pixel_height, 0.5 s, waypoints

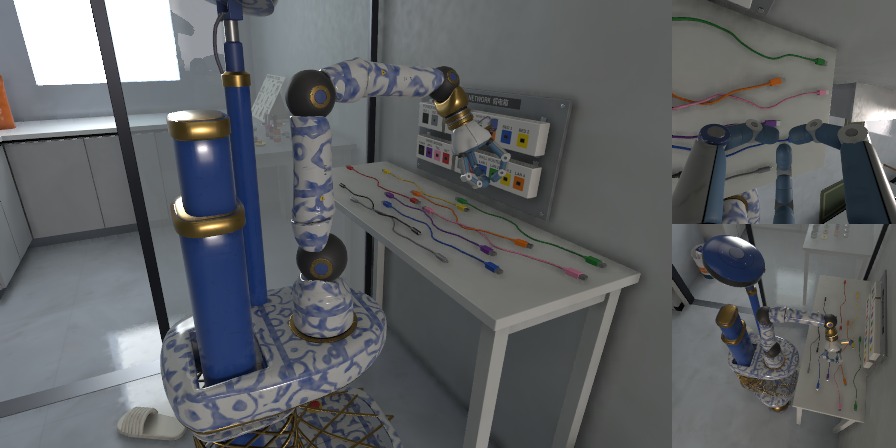R 351 289 915, 45 86 -26, -4 -27 -96, 13, tips 0 -15 133, 13 7 132, -12 7 132. Base. Camera 443, 0 39 92, 100 1 0

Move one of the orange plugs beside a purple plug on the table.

R507215060494499486501t500500500i500500500m500500500 B500500500
